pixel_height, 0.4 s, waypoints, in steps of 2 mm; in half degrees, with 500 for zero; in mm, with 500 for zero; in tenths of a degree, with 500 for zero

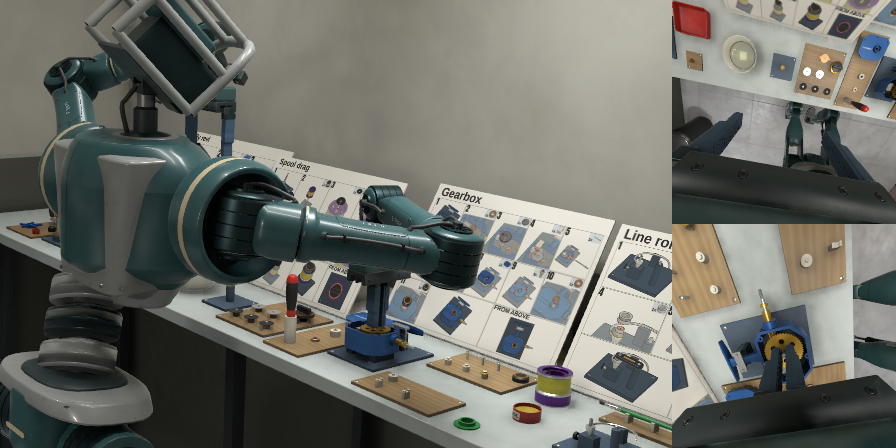R 98 541 1801, -1 100 -1, -75 -1 -66, 7. L -231 285 2043, 0 100 0, 64 0 -76, 110. Base. Camera 1416, 1 20 98, 100 -5 0

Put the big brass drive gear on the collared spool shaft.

R375321436500500500493 L208146566
